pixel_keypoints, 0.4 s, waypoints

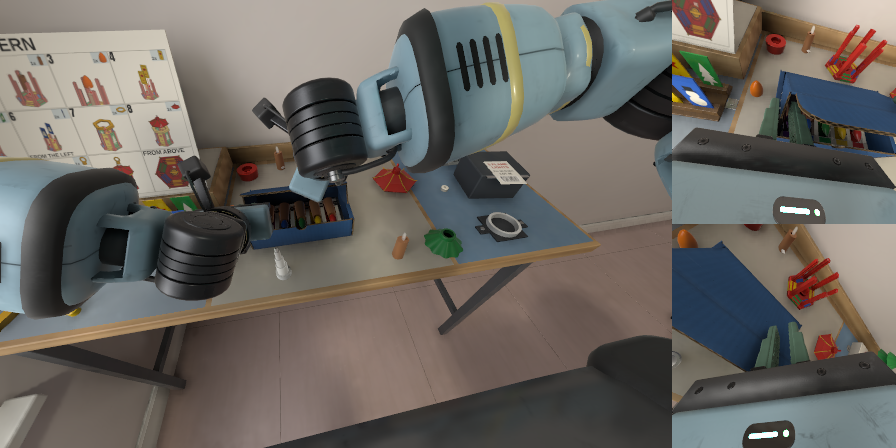R -36 -96 421, -13 -4 99, 38 -92 1, 15. L -170 -27 427, -16 -27 95, 98 -11 13, 15. Base. Camera 394, 0 -67 -74

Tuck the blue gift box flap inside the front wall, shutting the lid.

R484400501476437500484408501 L378522367 B500500500
